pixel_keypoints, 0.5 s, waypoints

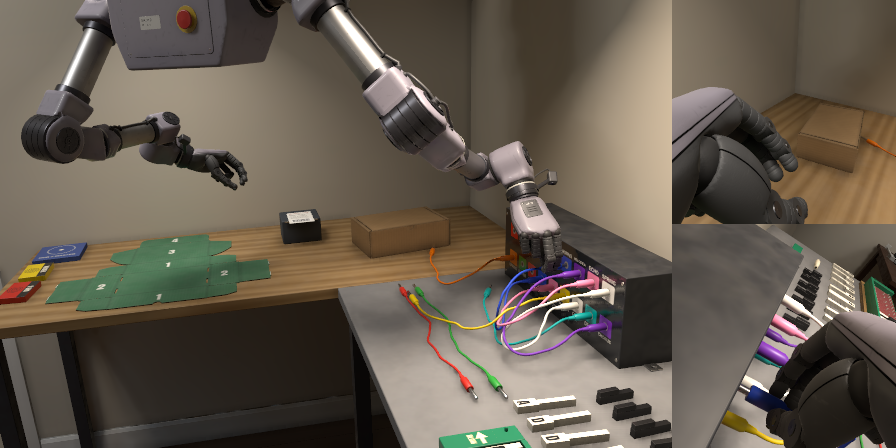R 427 81 1227, 17 94 30, 11 29 -95, 6, tips 15 38 122, 22 61 125, 5 59 124, -12 43 56, -28 40 51. L -258 -110 1591, 68 74 2, -50 47 -73, 22, tips 15 -28 124, 22 -65 125, 5 -66 125, -11 -40 66, -27 -38 59. Base. Camera 596, -6 -95 -29

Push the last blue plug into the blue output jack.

R702476499702555500709563496t500497500i500503500m500504500r500500500l500499500 L371386500396442498407430502t500500501i500500500m500499499r500500500l500500500 B500500500
